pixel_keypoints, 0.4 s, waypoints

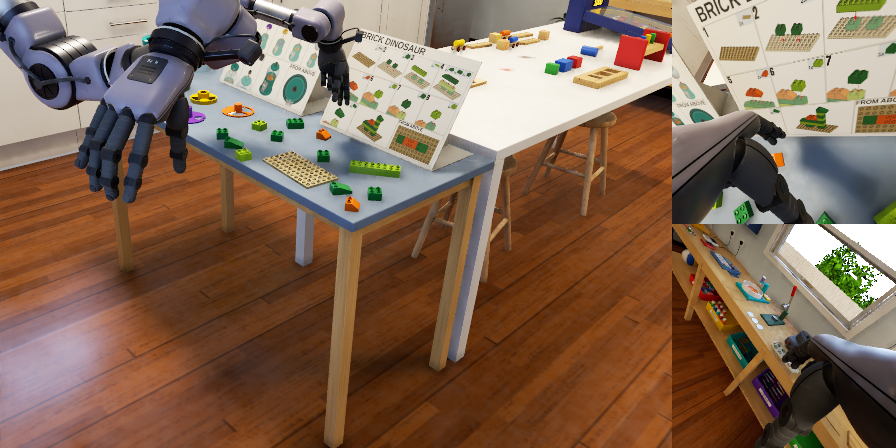R -215 -56 752, -15 91 38, -33 32 -89, 96, tips 15 -12 123, 26 105 124, 5 106 125, -16 106 122, -40 102 103. L 9 -331 1706, -3 99 12, -20 11 -97, 96, tips 15 12 123, 26 -105 124, 5 -106 125, -11 -40 66, -27 -37 60. Base. Camera 677, 6 -87 -49

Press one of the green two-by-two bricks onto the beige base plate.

R321275500344410500286447500t500500500 L491210517495284545489269536t500500500i500500500m500500500r500500500l500499501 B500500500
